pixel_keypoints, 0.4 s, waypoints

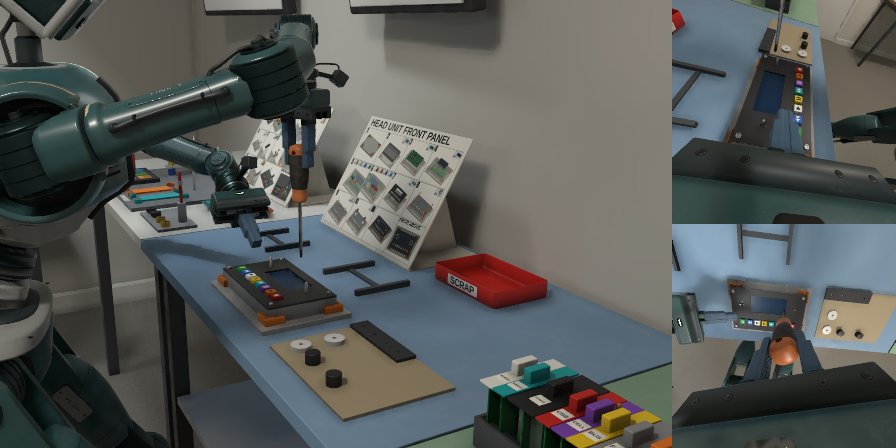R -63 -112 1244, 1 96 28, 73 19 -66, 32. L -157 31 1400, 39 71 -59, -89 12 -44, 0. Base. Camera 507, 0 -96 -27

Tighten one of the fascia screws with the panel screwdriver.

R472304490467410476479410505 L400485506414551508424549508 B500500500
